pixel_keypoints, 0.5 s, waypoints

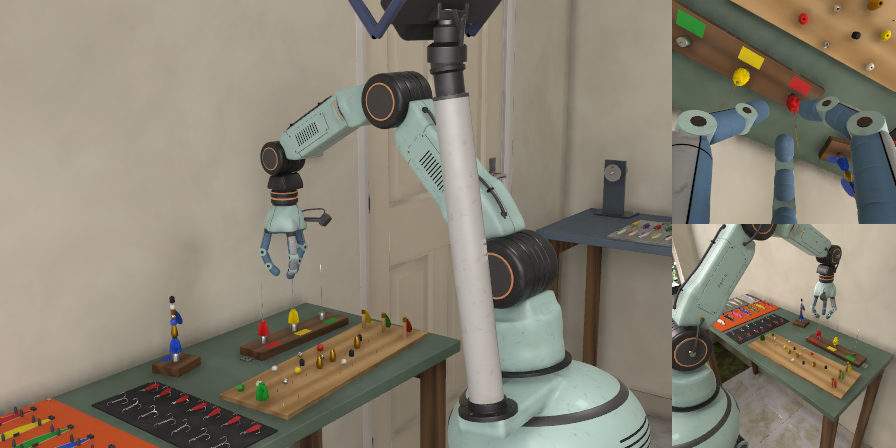R -109 101 1839, 2 98 21, -64 18 -75, 31, tips 0 -23 146, 20 11 147, -20 12 146. Base. Camera 679, -2 -98 -22

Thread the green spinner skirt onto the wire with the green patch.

R433528408446609412426619407t500500500i500500500m500500500 B500500500
